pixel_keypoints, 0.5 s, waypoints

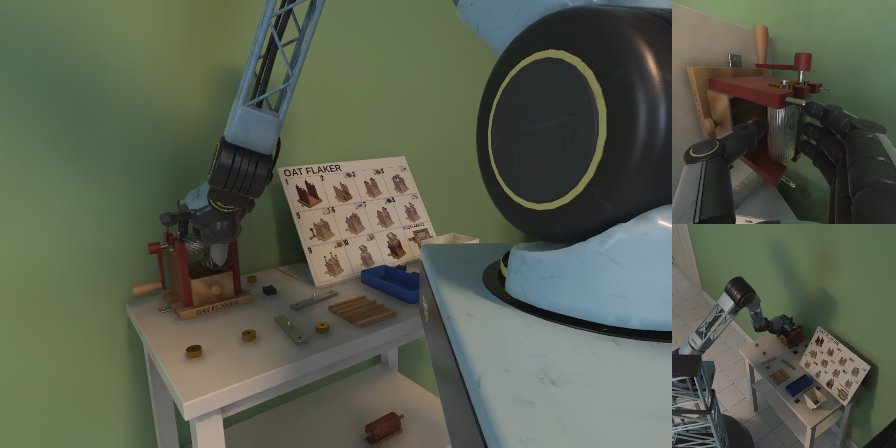R -271 36 888, -44 44 78, -36 -88 30, 48, tips 0 -37 176, 30 34 178, 0 34 178, -30 34 178. Base. Camera 1155, -4 -98 -22

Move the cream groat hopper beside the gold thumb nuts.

R389463461380533463370484467t500500500i500501500m500501500r500501500 B500500500
